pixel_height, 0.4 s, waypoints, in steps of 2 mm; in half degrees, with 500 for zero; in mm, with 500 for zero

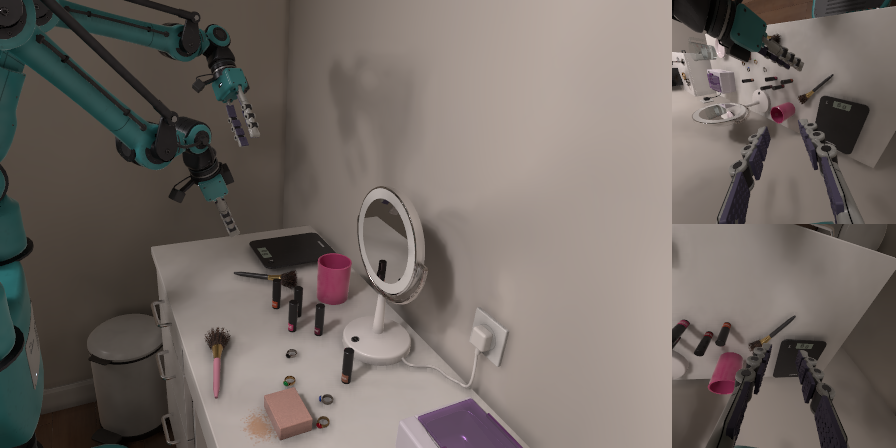R -216 511 1097, 23 90 37, -43 -24 87, 38. L -197 333 1241, 40 79 -46, -57 61 54, 44. Camera 1457, 3 41 91, 100 -7 0

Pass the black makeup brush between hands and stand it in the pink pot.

R242241436487559491500 L254132562496497502500
